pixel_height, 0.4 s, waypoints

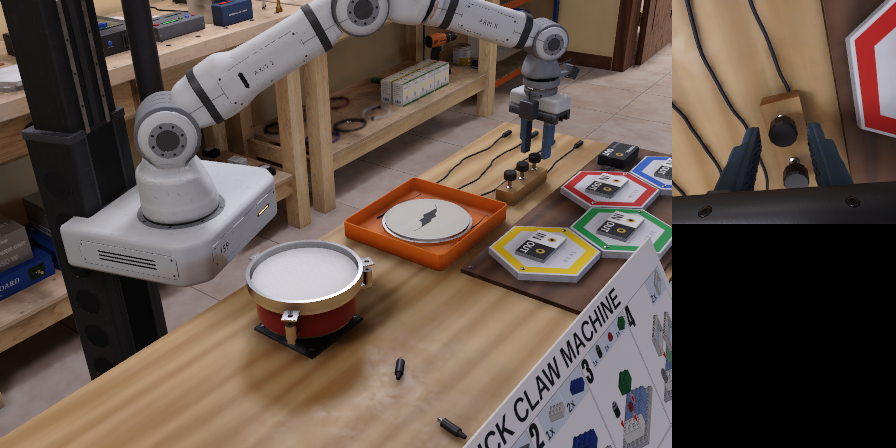R 374 600 1370, 0 100 0, 65 0 -76, 38. Base. Camera 673, -3 48 88, 100 5 0

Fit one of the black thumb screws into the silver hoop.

R534154061500500500500 B500500500
